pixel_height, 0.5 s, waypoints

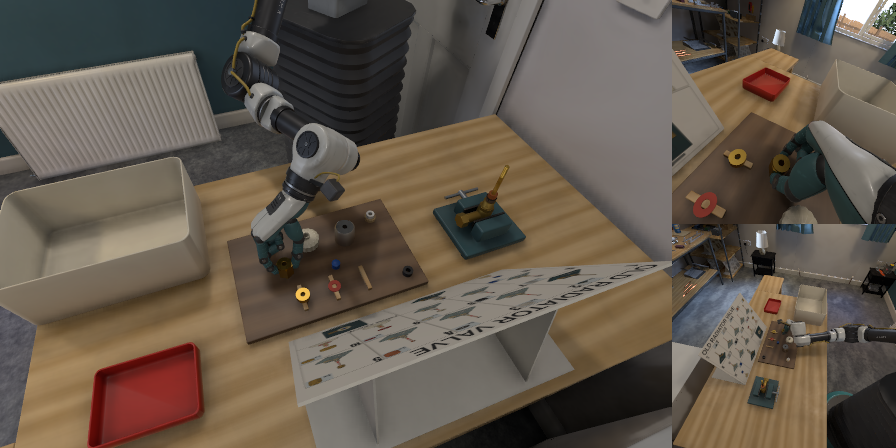R -101 550 334, 10 94 -33, -93 -3 -38, 11, tips 17 28 124, 16 63 125, 7 45 63, -10 43 56, -22 41 51. Base. Camera 584, -1 79 61, 100 1 0

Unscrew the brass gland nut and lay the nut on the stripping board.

R283264034500500500548t498465500i499537500m500499507r500498504l501499505 B500500500
